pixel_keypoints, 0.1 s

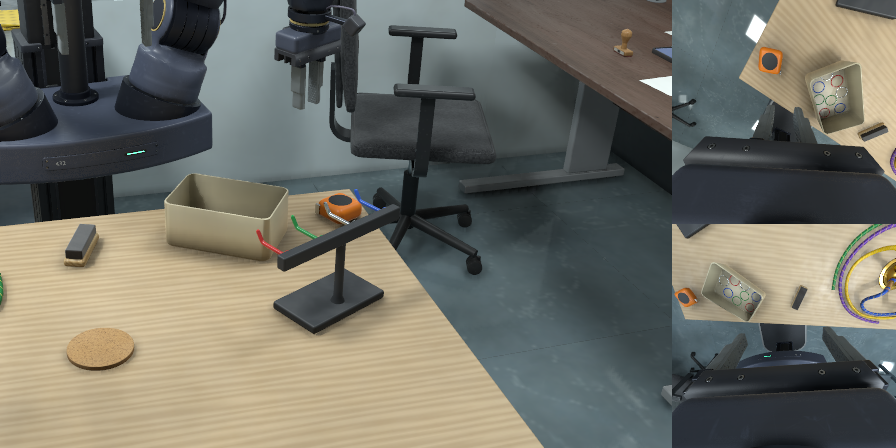R -334 -266 1345, -5 87 48, -89 18 -42, 110. L -49 -208 1538, -5 87 49, -65 34 -68, 27. Camera 782, 5 -87 -48

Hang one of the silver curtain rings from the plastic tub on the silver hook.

L461229484453339486464329482
